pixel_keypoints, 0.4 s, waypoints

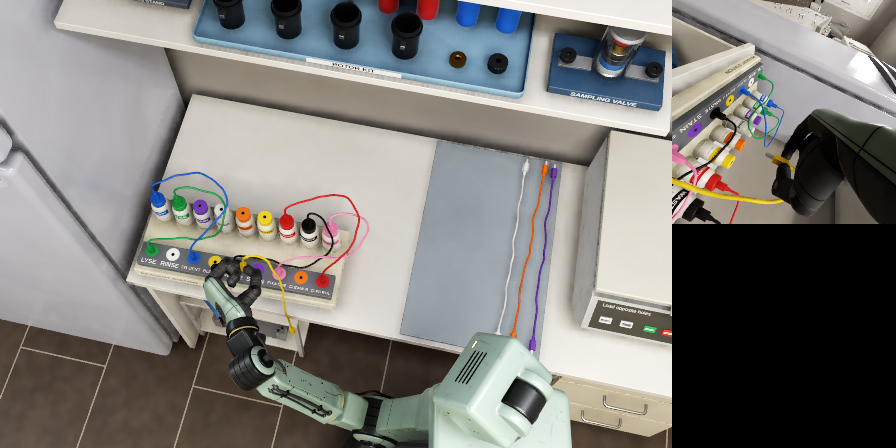R -198 82 1651, 35 -73 58, -93 -32 16, 0, tips 23 42 128, 25 68 131, 8 54 76, -13 51 67. Base. Camera 2530, -2 -41 -91

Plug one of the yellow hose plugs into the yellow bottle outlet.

R402525552428467550420464549t503524485i505476482m500500500r500500500
